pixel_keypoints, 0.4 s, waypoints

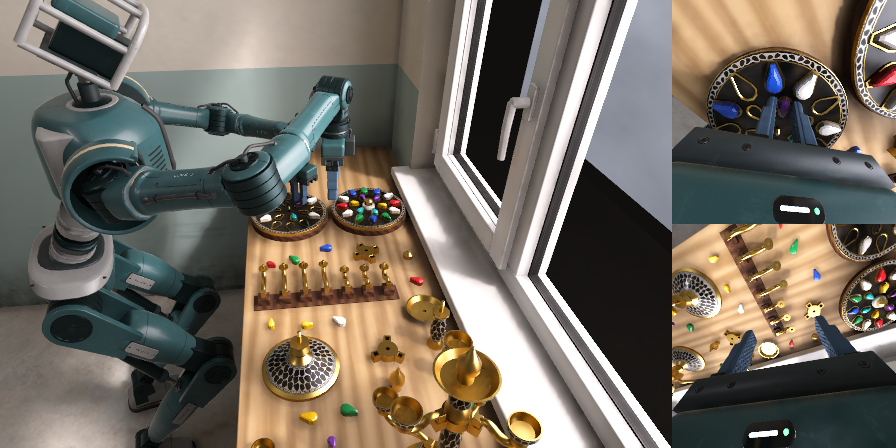R -6 -90 1072, -1 82 57, 4 -57 82, 82. L -110 -76 1443, 0 82 58, 79 35 -50, 21. Base. Camera 1505, 0 -82 -57

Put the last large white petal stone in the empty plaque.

R497423390494513415499490381 L458372543465426543454422539 B500500500
